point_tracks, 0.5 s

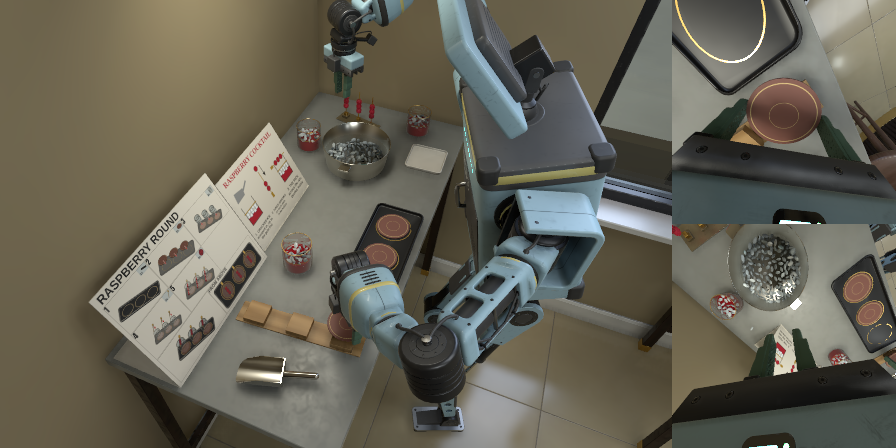R 19 -375 1411, -1 69 73, 66 55 -51, 24. L 28 235 1211, -2 68 74, 36 69 -62, 97. Base. Camera 1970, 1 -68 -74
0: (342.7, 49.6, 1.324)
1: (336.4, 86.3, 1.422)
2: (346.9, 92.9, 1.400)
10: (348.7, 292.0, 1.122)
11: (356.1, 340.8, 1.174)
12: (337.8, 301.5, 1.247)
base: (0.000, 0.000, 0.000)

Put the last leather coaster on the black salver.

0: (342.7, 49.5, 1.324)
1: (336.4, 86.2, 1.422)
2: (346.9, 92.8, 1.400)
10: (365.9, 246.3, 1.164)
11: (370.4, 294.8, 1.217)
12: (355.3, 260.6, 1.288)
